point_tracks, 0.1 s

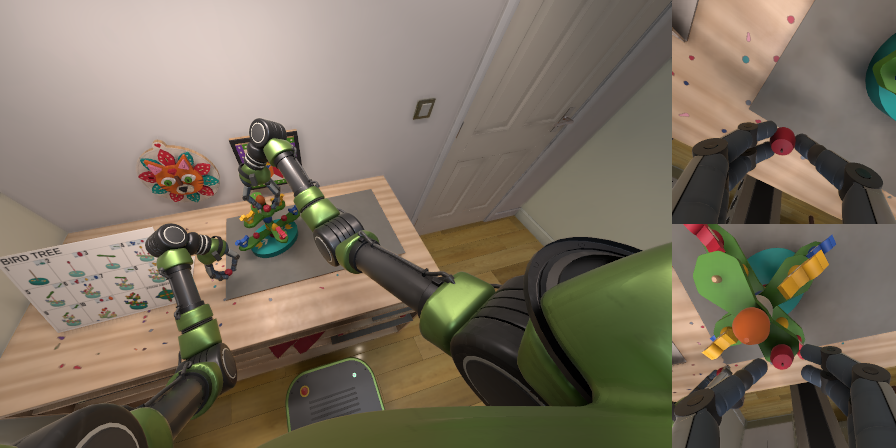R -235 -66 752, 8 73 68, 98 -17 7, 32, tips 0 -25 145, 12 25 146, -12 24 146. L -375 164 780, 8 71 70, 71 -54 46, 16, tips 0 18 145, 12 -15 147, -12 -15 146. Base. Camera 842, 0 -60 -80
0: (253.4, 171.7, 0.670)
1: (257.1, 204.5, 0.750)
2: (272.8, 202.1, 0.754)
3: (0.000, -0.025, 0.145)
4: (0.012, 0.025, 0.146)
5: (-0.012, 0.024, 0.146)
10: (210.8, 248.6, 0.695)
11: (231.9, 266.9, 0.788)
12: (222.3, 273.5, 0.772)
13: (0.000, 0.018, 0.145)
14: (0.012, -0.015, 0.147)
15: (-0.012, -0.015, 0.146)
base: (0.000, 0.000, 0.000)

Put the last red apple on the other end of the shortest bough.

0: (270.2, 170.7, 0.655)
1: (270.6, 202.4, 0.740)
2: (287.0, 200.3, 0.746)
3: (0.000, -0.026, 0.145)
5: (-0.012, 0.025, 0.146)
10: (209.2, 225.5, 0.652)
11: (229.2, 246.2, 0.749)
12: (223.4, 250.1, 0.740)
13: (0.000, 0.012, 0.143)
14: (0.012, -0.010, 0.145)
15: (-0.012, -0.011, 0.145)
